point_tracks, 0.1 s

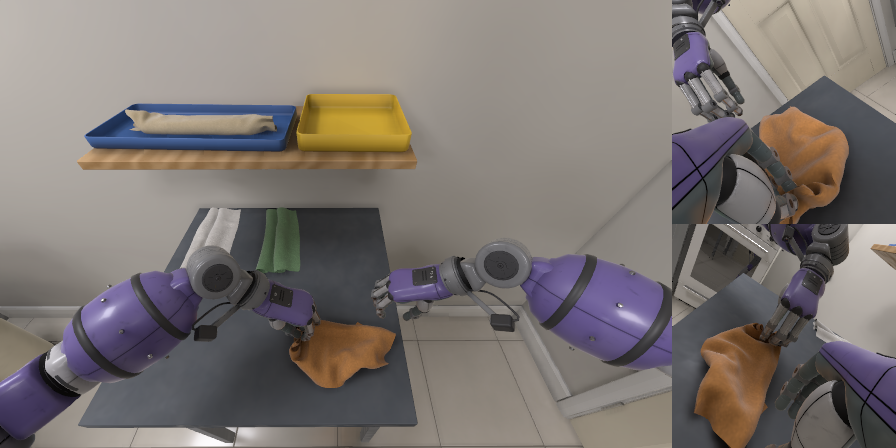R 118 178 516, -14 69 71, -98 -22 2, 34, tips 14 23 124, 21 72 125, 4 72 125, -13 72 122. L -76 218 519, 4 71 70, -100 3 2, 0, tips 18 -46 121, 22 -59 126, 4 -55 124, -13 -53 122. Base. Head 0 45. Camera 561, 0 -71 -70
0: (416.2, 280.0, 0.431)
1: (407.7, 315.2, 0.515)
2: (381.2, 309.1, 0.517)
3: (0.014, 0.023, 0.124)
4: (0.021, 0.072, 0.125)
5: (0.004, 0.072, 0.125)
6: (-0.013, 0.072, 0.122)
10: (287.2, 301.9, 0.434)
11: (292.2, 331.6, 0.519)
12: (302.1, 331.4, 0.519)
13: (0.018, -0.046, 0.121)
14: (0.022, -0.059, 0.126)
15: (0.004, -0.055, 0.124)
16: (-0.013, -0.053, 0.122)
base: (0.000, 0.000, 0.000)
head: (-0.001, 0.780)

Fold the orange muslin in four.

0: (416.2, 280.1, 0.431)
1: (407.8, 315.2, 0.515)
2: (381.1, 309.1, 0.517)
3: (0.015, 0.022, 0.124)
6: (-0.013, 0.072, 0.121)
10: (286.7, 295.8, 0.420)
11: (291.9, 327.5, 0.504)
12: (302.1, 327.4, 0.504)
13: (0.019, -0.065, 0.112)
14: (0.020, -0.041, 0.119)
15: (0.004, -0.050, 0.122)
16: (-0.013, -0.052, 0.122)
